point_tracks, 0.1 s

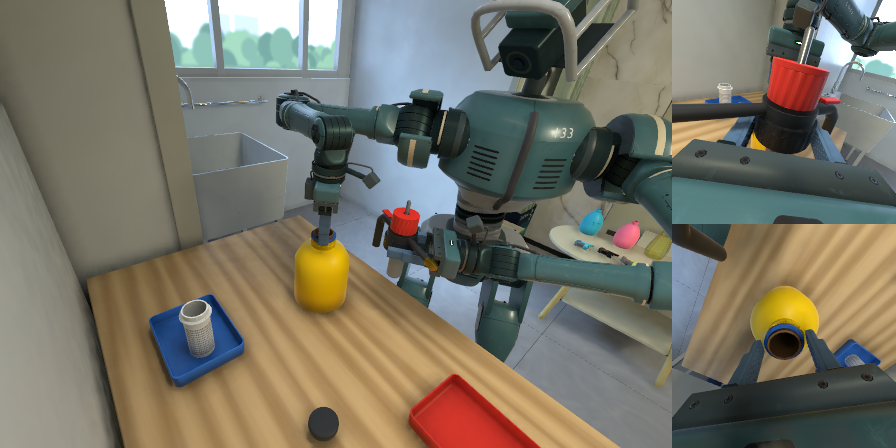R -24 14 676, -8 86 49, -5 49 -87, 59. L 121 38 647, -97 -19 17, 24 -46 85, 66. Base. Camera 534, 7 -87 -50
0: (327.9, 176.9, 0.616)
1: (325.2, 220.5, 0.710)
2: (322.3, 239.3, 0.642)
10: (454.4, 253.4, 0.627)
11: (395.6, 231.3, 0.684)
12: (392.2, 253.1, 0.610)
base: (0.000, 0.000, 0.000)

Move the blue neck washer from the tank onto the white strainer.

0: (328.4, 176.8, 0.617)
1: (325.5, 220.7, 0.709)
2: (322.8, 238.8, 0.643)
10: (454.4, 253.3, 0.626)
11: (395.5, 232.2, 0.680)
12: (392.4, 251.6, 0.614)
